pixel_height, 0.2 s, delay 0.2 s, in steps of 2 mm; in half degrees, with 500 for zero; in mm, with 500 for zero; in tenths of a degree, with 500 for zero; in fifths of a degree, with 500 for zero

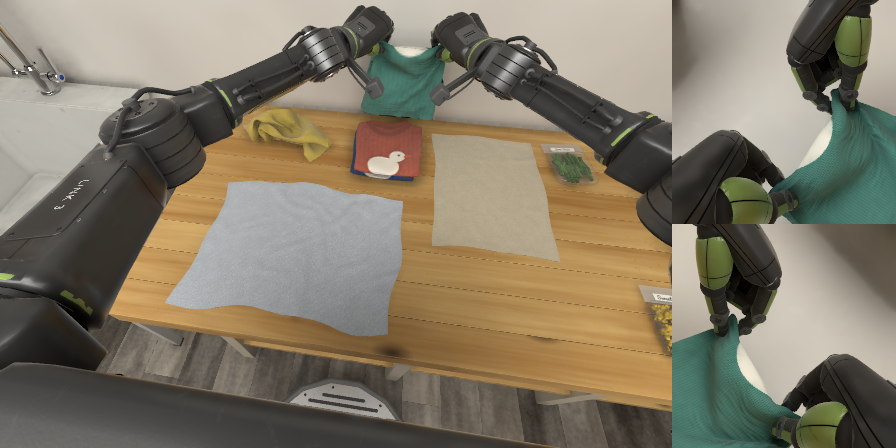R 217 352 664, 3 71 70, -42 -62 66, 0, tips 15 50 124, 15 66 126, 7 45 63, -10 43 56, -22 42 51. L 91 353 685, 22 71 67, -62 63 -47, 0, tips 18 -52 123, 15 -67 125, 6 -46 63, -10 -43 56, -22 -42 51. Base. Head 8 56. Camera 1426, 0 83 56, 100 0 0

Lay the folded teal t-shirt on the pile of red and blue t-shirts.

R434055530502499499501t506539475i509456476m500499500r500500500l500500500 L375050530502499499501t504463475i509544476r500500500l501501500 B500500500 E499500
